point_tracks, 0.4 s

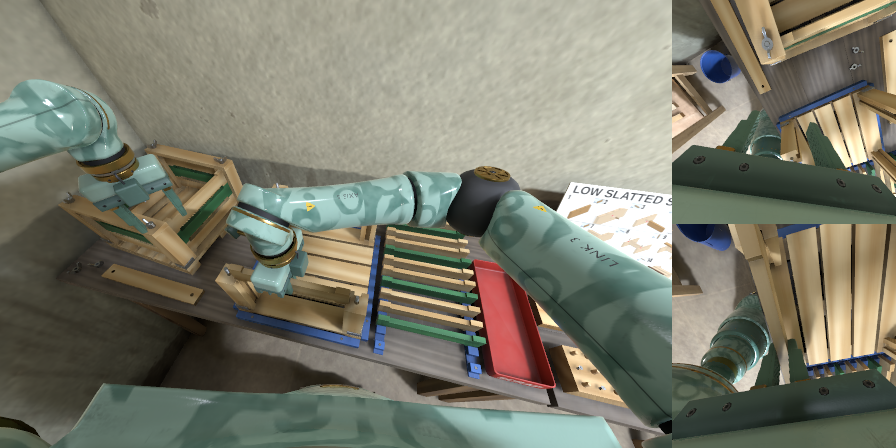R -96 122 456, 0 64 77, 22 -75 63, 12. L -362 -13 465, 0 64 77, 79 -48 39, 66. Base. Camera 1432, 0 -64 -77
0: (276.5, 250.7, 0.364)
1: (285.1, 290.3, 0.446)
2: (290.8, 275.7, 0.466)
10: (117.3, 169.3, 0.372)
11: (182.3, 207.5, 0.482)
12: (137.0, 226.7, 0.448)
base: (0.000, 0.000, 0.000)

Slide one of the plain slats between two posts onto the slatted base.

0: (277.4, 253.8, 0.371)
1: (286.9, 289.4, 0.457)
2: (290.3, 280.4, 0.470)
10: (117.3, 169.3, 0.372)
11: (182.4, 207.5, 0.482)
12: (137.1, 226.7, 0.448)
